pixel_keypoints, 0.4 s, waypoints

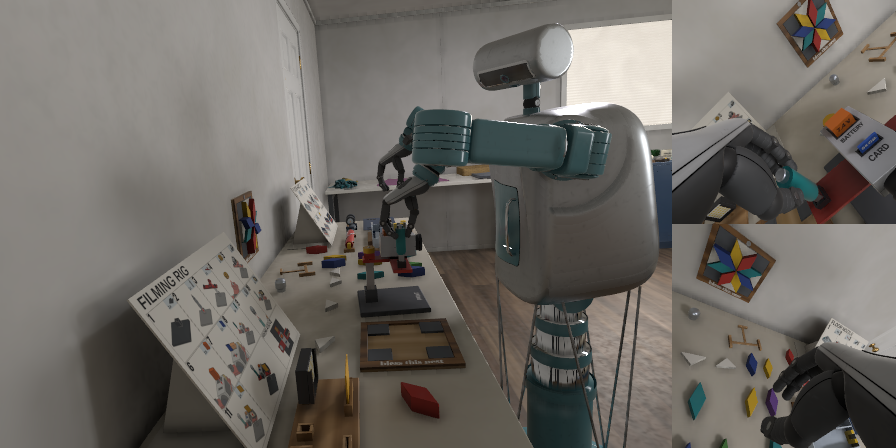R 178 -118 1391, 8 98 19, -77 -6 64, 31, tips 15 24 124, 24 69 126, 7 70 125. L 155 21 1055, 6 98 19, 100 -5 -4, 15, tips 15 -30 124, 24 -61 125, 6 -59 125. Base. Camera 454, -8 -98 -19

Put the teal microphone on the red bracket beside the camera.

R552386500562443498547443502t499500500i500500500m500500500 L561448501567522501559523501t502484495i498510496m500507497
